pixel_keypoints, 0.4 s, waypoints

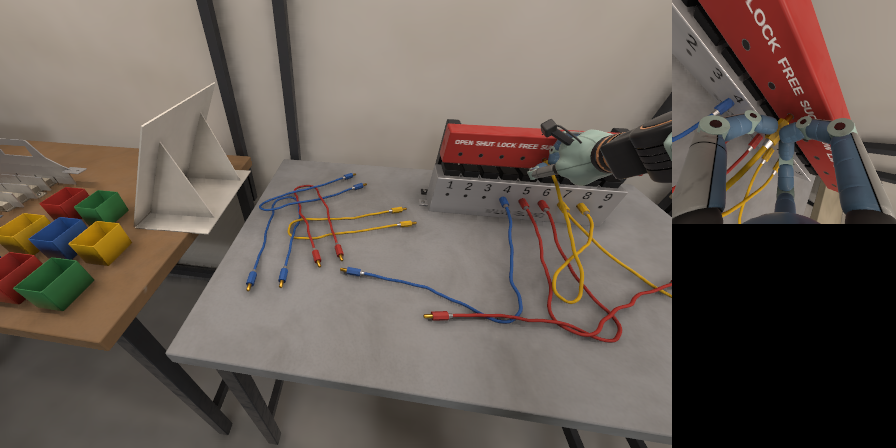R 453 -128 582, 12 -12 99, 90 -42 -16, 7, tips 0 -16 134, 3 2 127, -11 10 133. Base. Camera 1318, 0 -75 -66

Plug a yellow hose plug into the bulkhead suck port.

R753410505706409499716402498t500504497i506504504m500494498 B500500500
